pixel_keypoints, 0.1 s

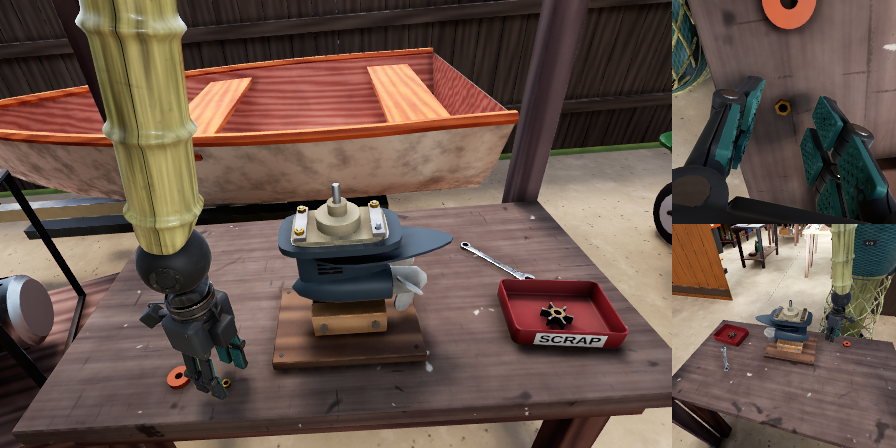R -183 233 597, 8 82 56, 40 -54 74, 44. Base. Camera 553, -7 -82 -56

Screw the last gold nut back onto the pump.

R365647509378738523394706494 B500500500
